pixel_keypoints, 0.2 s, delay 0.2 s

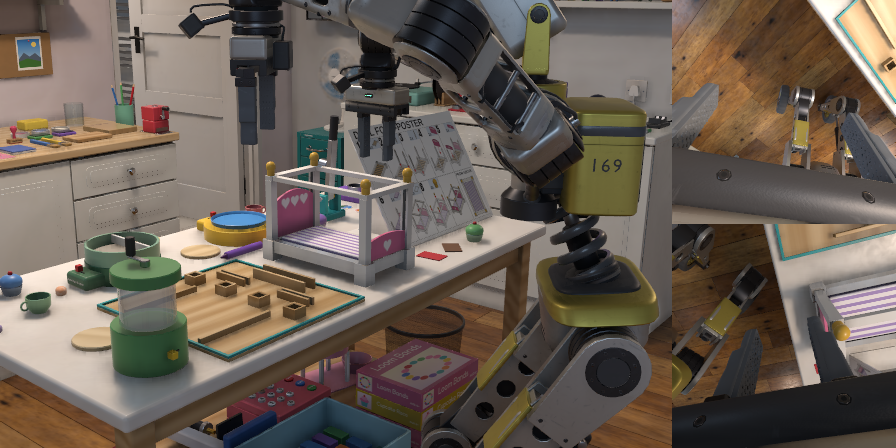R 74 -132 1539, 0 96 28, -77 -18 61, 42. L -103 -128 1112, 0 96 27, 11 -27 96, 110. Base. Camera 580, 0 -96 -27

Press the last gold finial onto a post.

R550294487562397486535391487 B500500500
